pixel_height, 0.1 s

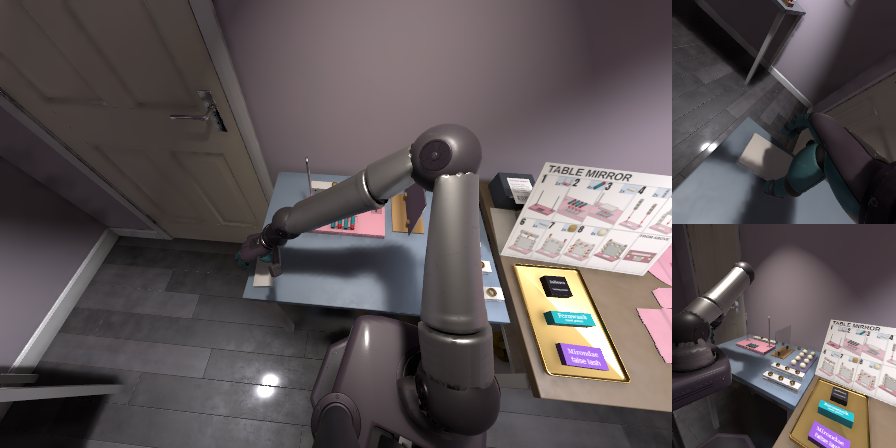R -222 686 282, 0 100 0, -100 0 -3, 76, tips 15 1 124, 24 92 126, 6 92 125, -10 40 66, -21 39 60. Base. Camera 745, 0 85 53, 100 0 0

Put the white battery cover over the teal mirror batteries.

R261266051500500500499t500500500i500500500m500500500r500499499l500500500 B500500500
